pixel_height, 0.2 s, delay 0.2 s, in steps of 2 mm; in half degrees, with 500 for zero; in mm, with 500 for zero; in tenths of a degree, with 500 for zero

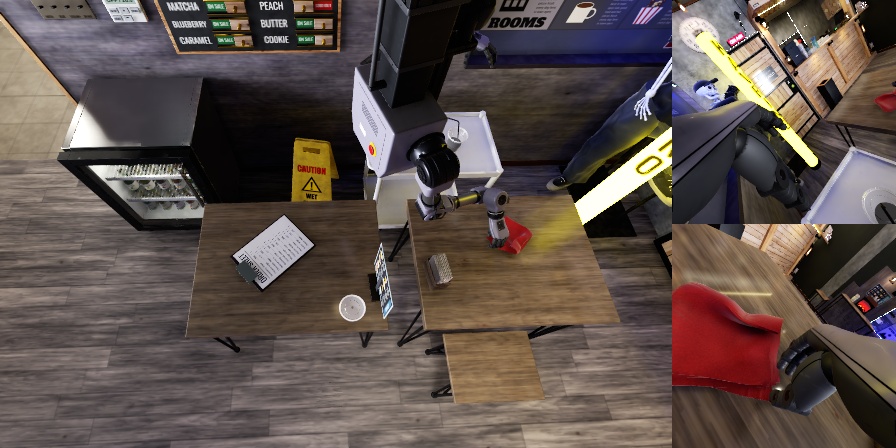R 733 1431 643, -4 100 -6, 43 -4 -90, 31, tips 15 24 124, 23 70 126, 5 70 125, -13 70 122, -33 70 110. L 634 1036 1291, 34 93 -16, -85 37 38, 94, tips 15 8 124, 25 -101 125, 5 -102 126, -16 -101 122, -39 -98 105. Base. Camera 2200, 1 90 45, 100 -2 0

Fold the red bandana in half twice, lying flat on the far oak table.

R491239380500500500501t500500500i500500500m500500500r500500500l499500500 L478063582500500500499t500499500i500500500m500500499r500500500l500499499 B500500500
